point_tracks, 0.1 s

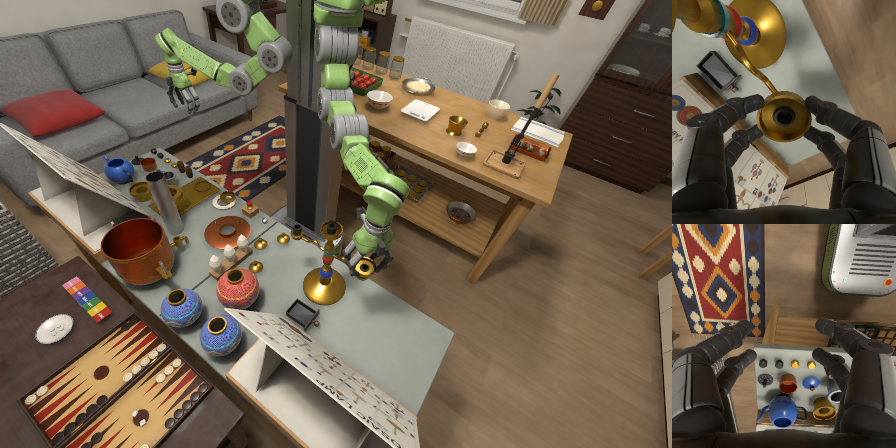R -656 -515 1370, -10 68 72, 86 42 -28, 65, tips 18 -40 146, 18 40 146, -18 40 146, -18 -40 146. L 77 109 833, -11 68 72, 94 -16 30, 40, tips 18 28 146, 18 -28 146, -18 -30 146, -18 29 146. Base. Camera 883, 10 -68 -72
0: (177.5, 77.0, 1.284)
1: (177.8, 102.0, 1.382)
2: (191.9, 108.2, 1.358)
3: (0.018, -0.040, 0.146)
4: (0.018, 0.040, 0.146)
5: (-0.018, 0.040, 0.146)
6: (-0.018, -0.040, 0.146)
10: (372.8, 234.6, 0.746)
11: (374.2, 262.0, 0.842)
12: (353.5, 266.6, 0.824)
13: (0.018, 0.028, 0.146)
14: (0.018, -0.028, 0.146)
15: (-0.018, -0.030, 0.146)
16: (-0.018, 0.029, 0.146)
base: (0.000, 0.000, 0.000)

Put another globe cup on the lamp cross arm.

0: (177.5, 77.0, 1.284)
1: (177.7, 102.0, 1.382)
2: (191.9, 108.2, 1.359)
4: (0.018, 0.041, 0.146)
6: (-0.018, -0.040, 0.147)
10: (371.9, 237.7, 0.754)
11: (370.9, 265.1, 0.847)
12: (355.5, 268.5, 0.834)
13: (0.018, 0.017, 0.143)
14: (0.019, -0.012, 0.142)
15: (-0.017, -0.010, 0.141)
16: (-0.017, 0.010, 0.140)
